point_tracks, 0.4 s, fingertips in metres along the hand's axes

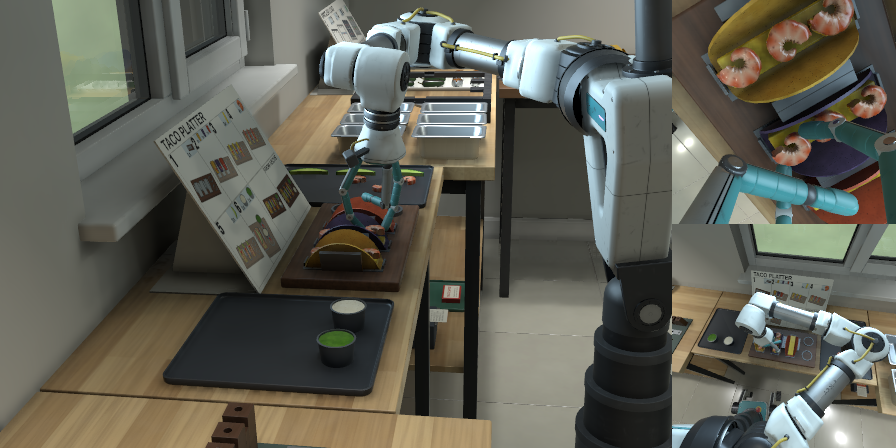R 71 10 1513, -2 86 51, -36 -48 80, 54, tips 0 53 154, 19 10 200, -22 12 200. Camera 614, -4 -93 -36
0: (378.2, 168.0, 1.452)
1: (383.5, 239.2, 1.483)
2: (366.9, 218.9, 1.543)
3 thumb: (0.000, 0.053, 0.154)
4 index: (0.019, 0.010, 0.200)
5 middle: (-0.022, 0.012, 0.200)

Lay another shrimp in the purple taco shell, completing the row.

0: (378.5, 172.5, 1.456)
1: (382.0, 241.4, 1.493)
2: (368.8, 225.1, 1.540)
4 index: (0.015, 0.010, 0.199)
5 middle: (-0.018, 0.012, 0.200)
